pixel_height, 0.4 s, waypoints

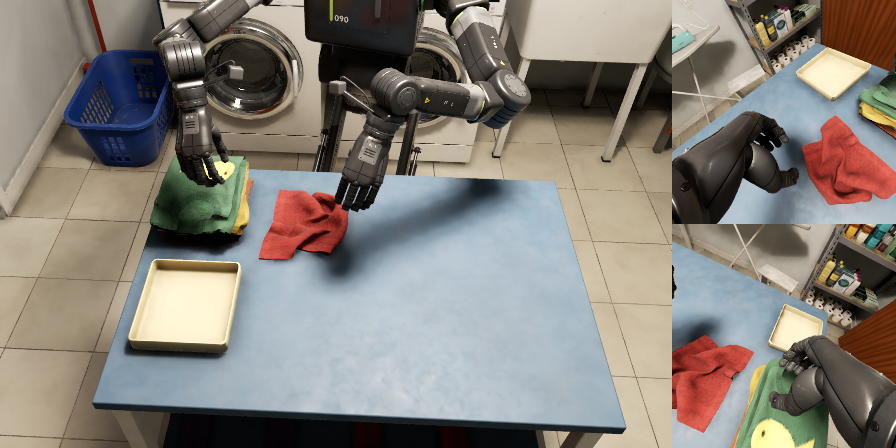R -222 853 957, 28 95 13, -12 17 -98, 42, tips 15 18 125, 21 75 125, 4 76 125, -13 76 121, -28 78 109. L 34 855 901, -20 95 24, 29 -18 94, 42, tips 15 -18 124, 21 -75 125, 4 -76 125, -13 -75 122, -28 -78 109. Base. Camera 1034, 1 73 69, 100 -2 0

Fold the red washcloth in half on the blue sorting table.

R219167180501500499499t500500500i500500500m500501500r500500500l500500500 L344188179501500500499t500500500i500499500m500500500r500500500 B499521493
